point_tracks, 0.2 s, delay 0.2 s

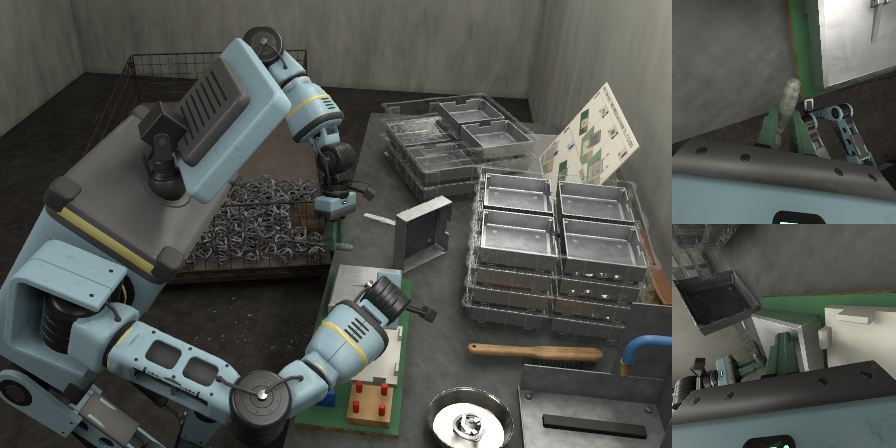R 114 161 1447, 11 10 99, -9 99 -9, 0. L -2 49 1636, -2 97 26, -55 21 -81, 17. Base. Camera 989, 0 -84 -54
0: (386.2, 299.4, 1.329)
1: (388.8, 294.0, 1.448)
2: (388.0, 303.4, 1.447)
10: (334.8, 194.5, 1.605)
11: (329.7, 245.0, 1.621)
12: (338.2, 241.4, 1.651)
base: (0.000, 0.000, 0.000)

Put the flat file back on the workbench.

0: (386.1, 300.4, 1.330)
1: (388.6, 295.2, 1.449)
2: (387.8, 304.8, 1.447)
10: (341.9, 198.2, 1.606)
11: (337.4, 242.6, 1.662)
12: (345.3, 241.7, 1.666)
